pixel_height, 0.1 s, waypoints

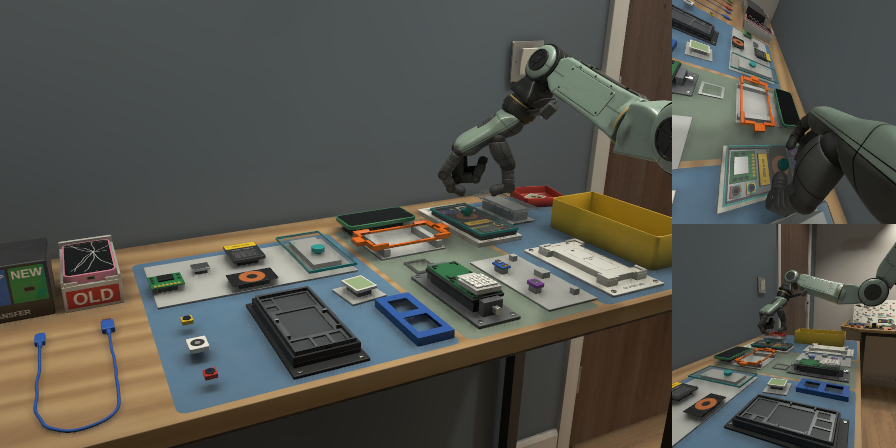R 265 341 1119, 4 100 -1, -98 4 21, 26, tips 22 25 129, 22 87 130, 8 52 90, -13 48 80. Base. Camera 408, 0 33 94, 100 1 0

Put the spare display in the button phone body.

R455205067495482500501t500500500i500501501m500500499r500500500 B500500500
